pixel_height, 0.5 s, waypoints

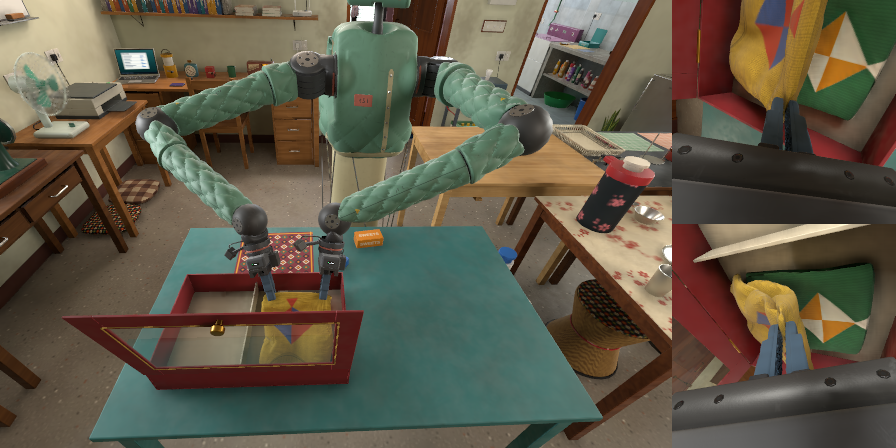R -153 691 542, 26 85 -47, 2 48 88, 6. L -15 692 548, -13 87 -48, -8 48 88, 5. Base. Camera 813, 2 63 78, 100 -3 0

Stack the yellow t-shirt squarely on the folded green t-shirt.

R273292097500500500499 L322291096500500500495 B500500500
